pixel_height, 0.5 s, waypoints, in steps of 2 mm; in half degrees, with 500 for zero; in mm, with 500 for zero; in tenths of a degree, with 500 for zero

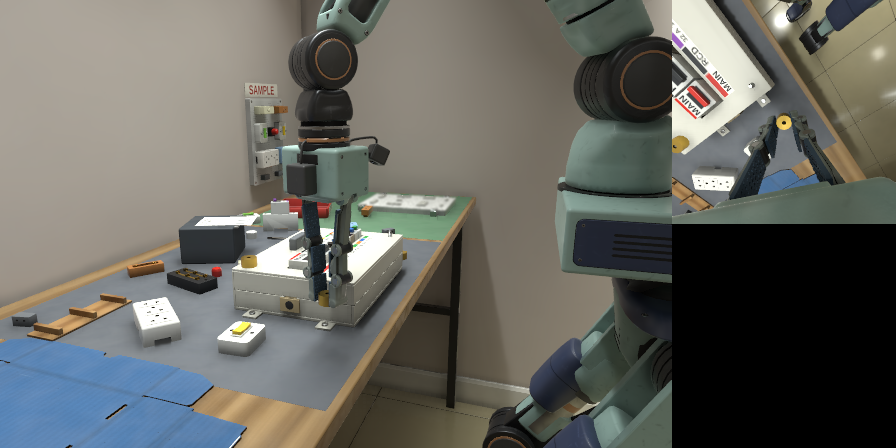R -14 233 618, 0 100 0, 74 0 -68, 23. Base. Camera 1093, 0 23 97, 100 2 0

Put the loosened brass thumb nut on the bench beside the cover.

R327323404500533500489 B500500500
